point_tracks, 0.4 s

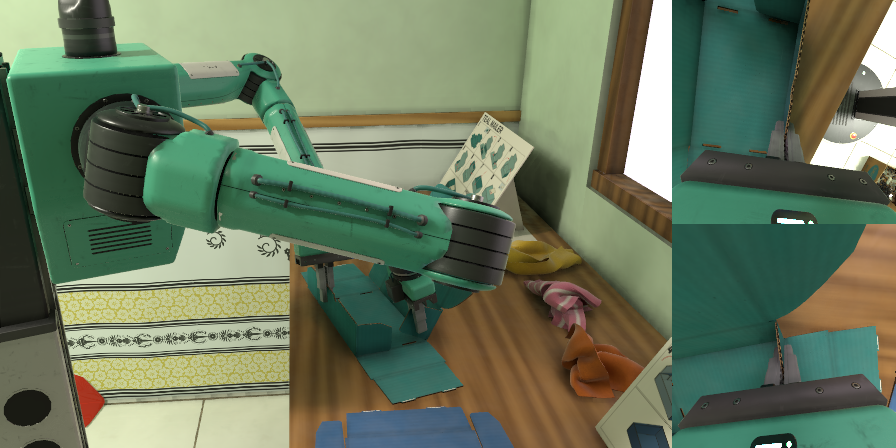R 162 194 1188, 22 88 43, 33 35 -88, 3. L -19 151 1291, 9 99 11, -94 12 -32, 3. Base. Camera 674, -1 -93 -38
0: (408.0, 271.3, 1.136)
1: (415.9, 320.6, 1.198)
2: (421.1, 326.3, 1.178)
10: (320.6, 238.3, 1.278)
11: (320.8, 295.5, 1.287)
12: (330.9, 293.8, 1.294)
base: (0.000, 0.000, 0.000)

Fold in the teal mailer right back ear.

0: (375.0, 296.0, 1.130)
1: (407.9, 328.9, 1.197)
2: (413.3, 335.0, 1.177)
10: (320.2, 240.4, 1.279)
11: (320.6, 297.3, 1.289)
12: (329.8, 295.8, 1.296)
